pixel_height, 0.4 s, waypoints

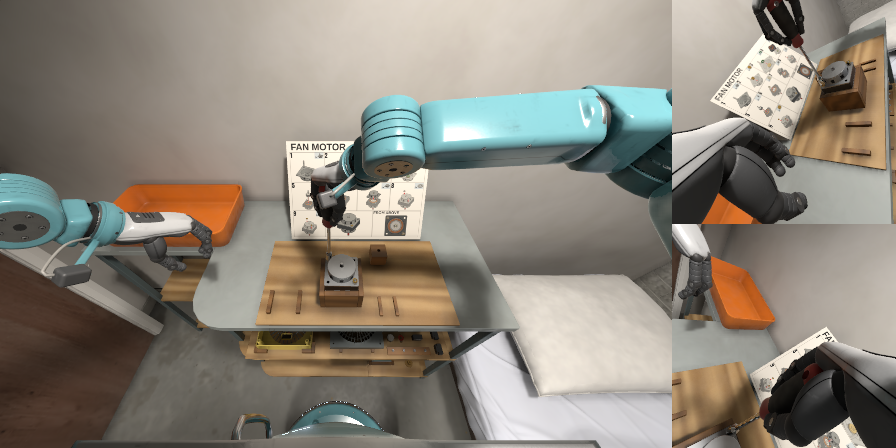R -15 313 316, -4 100 -1, -53 -1 85, 18, tips 14 28 124, 23 61 125, 6 61 123. L -287 374 255, 1 100 -1, -64 0 -76, 31, tips 15 -24 124, 24 -70 125, 6 -70 125. Base. Head 0 47. Camera 575, 0 73 68, 100 0 0

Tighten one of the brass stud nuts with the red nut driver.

R328214261502600500485t503514497i500493498m501495498 L192257202500500500499t499500500i500500500m500500500 B501500500 E501500
